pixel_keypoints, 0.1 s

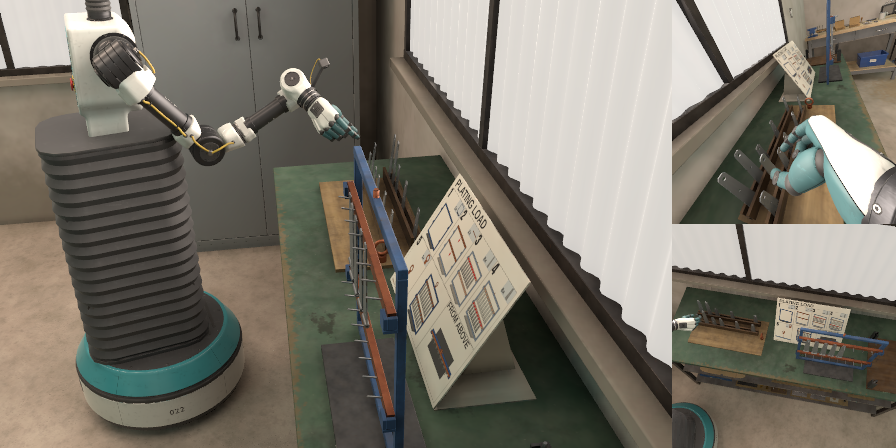R 51 -253 1883, 77 52 36, 9 48 -88, 17, tips 15 25 124, 15 69 125, 6 44 74, -10 40 66, -21 39 60. Base. Camera 1681, -3 -87 -49

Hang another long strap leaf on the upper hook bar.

R485331501517364503519372499t500495500i499504500m500500500r500500499l500500500 B500500500
